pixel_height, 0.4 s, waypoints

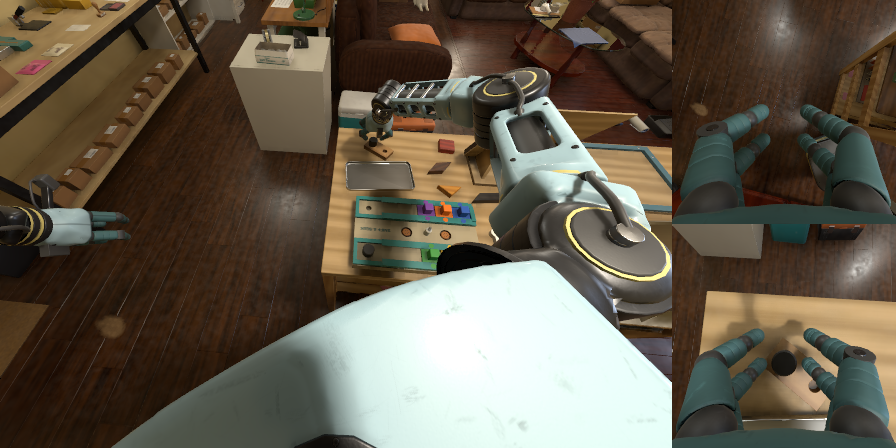R 138 548 676, 0 87 50, 100 0 -2, 40, tips 19 -28 131, 19 28 131, -19 28 131, -19 -28 131. L -494 439 225, -7 90 42, 99 0 17, 32, tips 19 24 131, 19 -23 131, -19 -24 131, -19 24 131. Base. Camera 604, 0 88 48, 100 0 0

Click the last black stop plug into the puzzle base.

R373134047t500500500i500500500m500500500r500500500 L110229165500500500501t500500500i500500500m500499500r500501500
